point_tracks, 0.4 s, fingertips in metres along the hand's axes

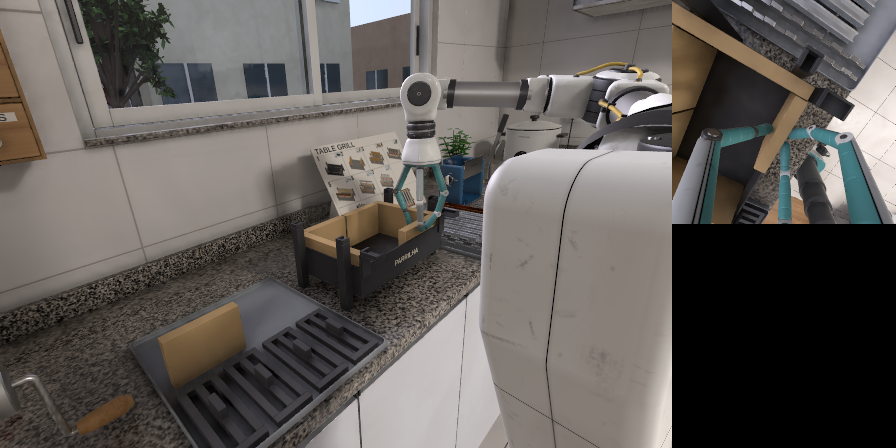R 198 5 811, 8 94 33, 69 19 -70, 21, tips 0 -25 199, 10 8 196, -10 8 196. Base. Camera 421, -7 -93 -35
0: (419.9, 174.3, 0.771)
1: (412.3, 223.4, 0.825)
2: (427.6, 226.8, 0.797)
3 thumb: (0.000, -0.025, 0.199)
4 index: (0.010, 0.008, 0.196)
5 middle: (-0.010, 0.008, 0.196)
base: (0.000, 0.000, 0.000)

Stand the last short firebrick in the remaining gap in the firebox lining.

0: (416.4, 153.1, 0.748)
1: (405.5, 204.5, 0.809)
2: (428.1, 208.5, 0.767)
3 thumb: (0.000, -0.027, 0.199)
4 index: (0.023, 0.014, 0.199)
5 middle: (-0.022, 0.014, 0.199)
